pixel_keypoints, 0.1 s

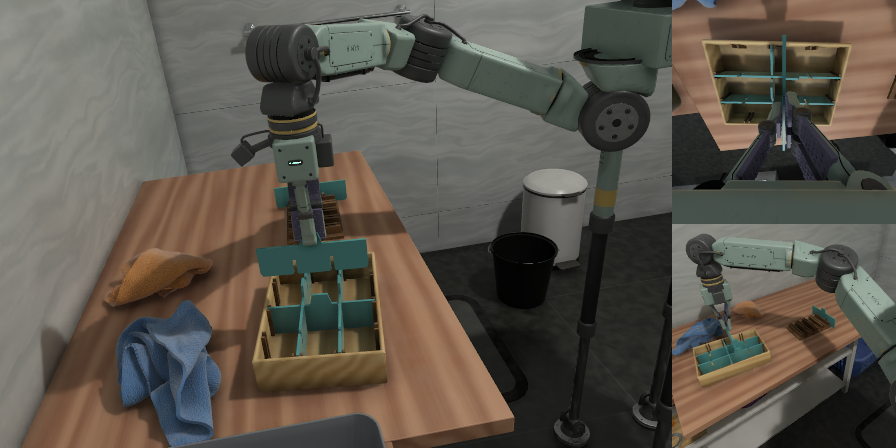R -38 11 779, 11 89 45, -1 -45 89, 3. Camera 517, -10 -89 -45

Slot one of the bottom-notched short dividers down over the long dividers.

R461417435473547441473536437
